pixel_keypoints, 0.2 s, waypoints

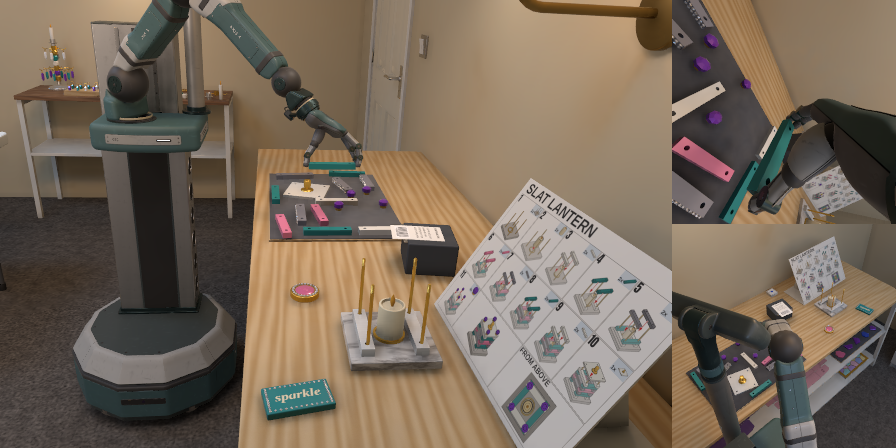R -8 -154 1355, 3 100 -4, 99 -3 12, 96, tips 16 -20 118, 22 112 121, 4 111 123. Base. Camera 545, 5 -92 -39

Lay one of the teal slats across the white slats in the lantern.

R490334500469403500514403500t500504501i500493503m500498500 B500500500
